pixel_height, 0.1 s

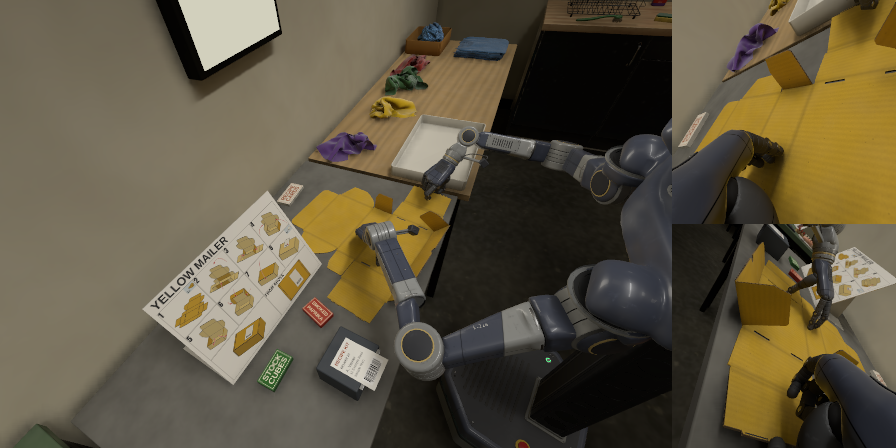R 295 806 871, -15 99 -3, -77 -14 -63, 27, tips 16 17 108, 17 74 108, 6 43 74, -10 40 66, -21 39 60. L 59 820 659, -2 100 4, 17 5 -98, 96, tips 14 16 121, 21 -106 124, 4 -105 126, -13 -107 122, -28 -104 102. Base. Camera 834, -6 72 69, 100 8 0

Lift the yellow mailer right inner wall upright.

R430195053499500500483t503507497m500500499r500500500l501500500 L373250000498501498495t500492502m502510502 B500500500
